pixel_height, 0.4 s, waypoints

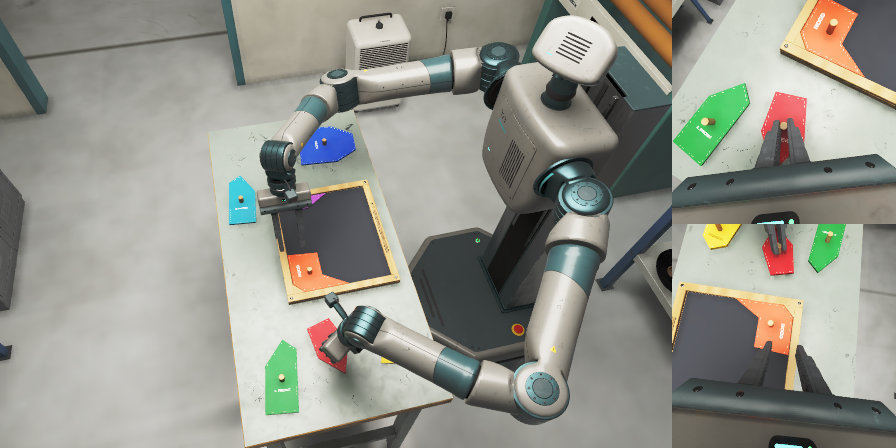R -108 1144 704, 8 93 -36, -98 0 -22, 44. L -4 1205 458, -28 93 24, 65 0 76, 13. Base. Camera 1231, 1 83 56, 100 -1 0

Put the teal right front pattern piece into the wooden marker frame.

R280232088500542500500 L326320086500485500487 B500500500
